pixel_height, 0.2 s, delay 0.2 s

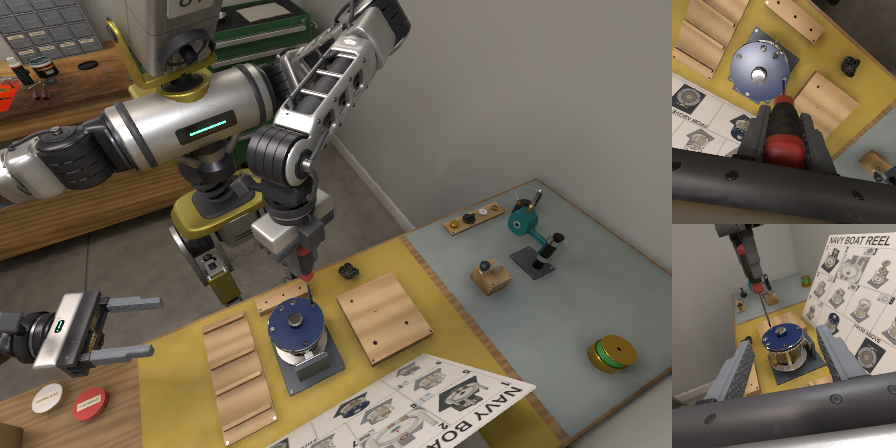R -304 455 209, 97 18 17, 17 0 -98, 66. L -73 432 306, 0 100 0, 68 0 73, 29. Base. Camera 692, -3 75 66, 100 5 0

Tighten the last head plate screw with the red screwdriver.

R148325237500500500500 L303259260500398500471 B500500500
